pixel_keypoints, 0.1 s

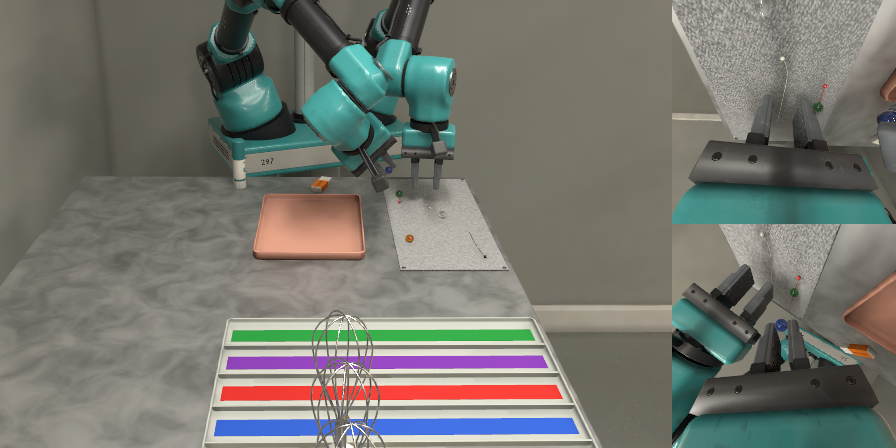R 84 -111 1426, 48 36 80, -73 67 14, 13. L 168 -83 1469, -1 91 41, -99 -6 11, 28. Camera 559, 1 -91 -41

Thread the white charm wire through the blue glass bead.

R507363498544393500536407499 L593340500575432500601434500
